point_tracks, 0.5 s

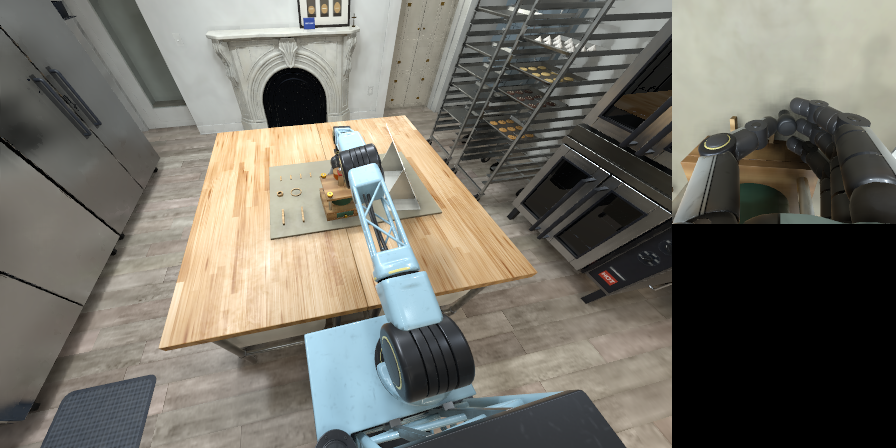R 28 -248 1283, 0 63 77, 96 -21 17, 22, tips 0 -20 174, 30 16 176, 0 25 179, -30 15 176. Base. Camera 1791, 0 -64 -77
0: (340.2, 162.0, 1.190)
1: (336.3, 180.3, 1.279)
2: (343.4, 179.0, 1.286)
3: (0.000, -0.020, 0.174)
4: (0.030, 0.016, 0.176)
5: (0.000, 0.025, 0.179)
6: (-0.030, 0.015, 0.176)
base: (0.000, 0.000, 0.000)

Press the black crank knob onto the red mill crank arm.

0: (340.4, 150.0, 1.135)
1: (337.6, 169.8, 1.225)
2: (342.4, 169.0, 1.230)
3: (0.000, -0.016, 0.173)
4: (0.030, 0.016, 0.177)
5: (0.000, 0.016, 0.177)
6: (-0.030, 0.016, 0.177)
